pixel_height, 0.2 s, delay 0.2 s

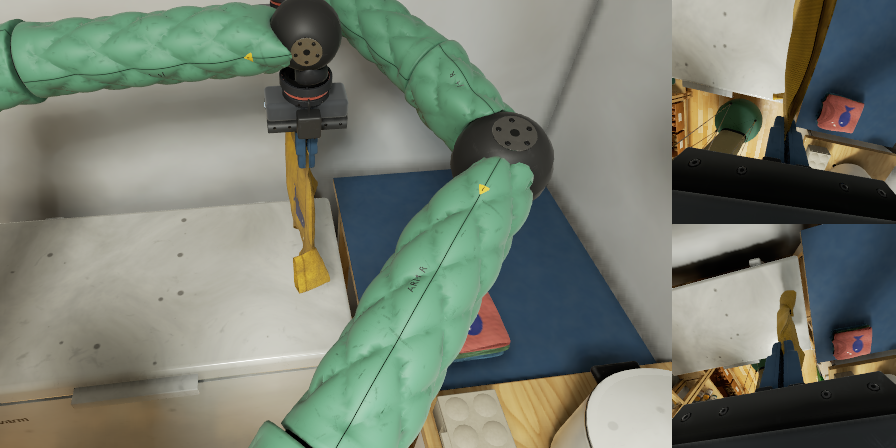R -70 499 859, 1 100 -8, 99 0 15, 3. L -33 499 611, -2 100 7, 99 1 15, 3. Camera 945, 2 73 69, 100 -3 0

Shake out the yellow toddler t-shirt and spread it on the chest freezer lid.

R310083419502500500498 L328167419499501499497
